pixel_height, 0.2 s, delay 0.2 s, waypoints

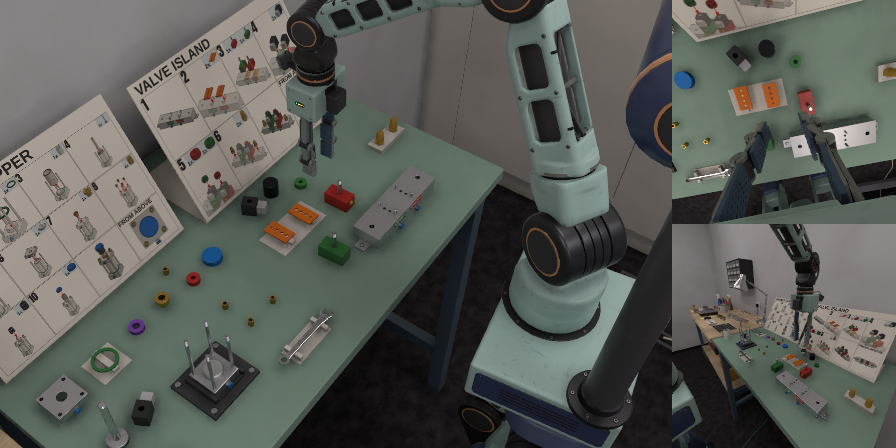R -29 950 1007, 1 100 0, 55 0 83, 45. Base. Camera 1115, 0 75 66, 100 0 0

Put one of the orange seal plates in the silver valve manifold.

R301193072501500501499 B500500500
